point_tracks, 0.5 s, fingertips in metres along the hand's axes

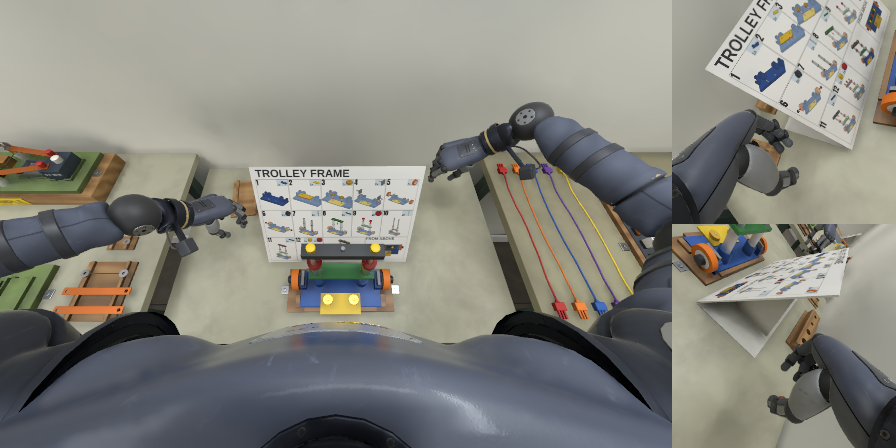R 300 -130 657, 1 28 96, -99 10 -2, 24, tips 15 20 124, 15 74 126, 6 43 74, -10 40 66, -22 39 59. L -270 11 610, 0 46 89, -64 68 -35, 28, tips 15 -26 124, 24 -69 126, 7 -68 125, -10 -40 66, -21 -39 60. Base. Head 0 63. Camera 692, 0 -45 -89
0: (462.3, 152.9, 0.542)
1: (448.2, 176.3, 0.657)
2: (433.0, 177.9, 0.657)
3 thumb: (0.015, 0.020, 0.124)
4 index: (0.015, 0.074, 0.126)
5 middle: (0.006, 0.043, 0.074)
6 ring: (-0.010, 0.040, 0.066)
7 little: (-0.022, 0.039, 0.059)
10: (210.6, 202.8, 0.503)
11: (225.2, 233.5, 0.602)
12: (239.7, 221.0, 0.618)
13 thumb: (0.015, -0.026, 0.124)
14 index: (0.024, -0.069, 0.126)
15 middle: (0.007, -0.068, 0.125)
16 ring: (-0.010, -0.040, 0.066)
17 little: (-0.021, -0.039, 0.060)
base: (0.000, 0.000, 0.000)
head: (-0.001, 1.100)

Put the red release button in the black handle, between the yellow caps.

0: (431.8, 162.3, 0.654)
1: (423.3, 173.6, 0.774)
2: (410.3, 174.2, 0.774)
10: (210.6, 203.0, 0.504)
11: (225.2, 233.6, 0.602)
12: (239.8, 221.1, 0.619)
16 ring: (-0.010, -0.040, 0.065)
17 little: (-0.021, -0.039, 0.059)
